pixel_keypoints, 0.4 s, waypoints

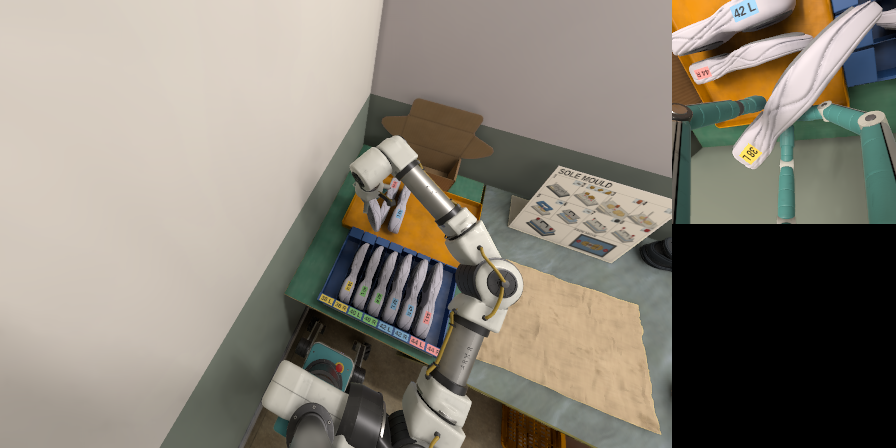R 121 -88 821, 14 14 98, -94 34 9, 22, tips 0 -27 199, 8 10 197, -9 9 196. Base. Camera 903, 0 -44 -90

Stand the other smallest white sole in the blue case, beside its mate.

R533482450523488462521498450t500522493i501482497m500483497
